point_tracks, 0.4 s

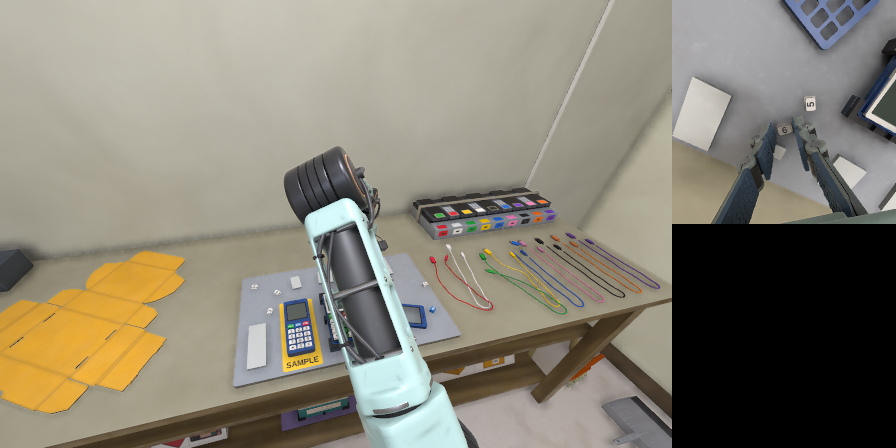R 74 162 857, 0 82 57, -56 47 -68, 25. Base. Camera 659, 0 -82 -57
0: (359.3, 244.0, 0.789)
1: (360.8, 268.3, 0.872)
2: (353.9, 276.6, 0.841)
base: (0.000, 0.000, 0.000)

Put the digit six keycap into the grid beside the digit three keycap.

0: (359.3, 244.0, 0.788)
1: (359.7, 269.5, 0.867)
2: (355.0, 275.2, 0.846)
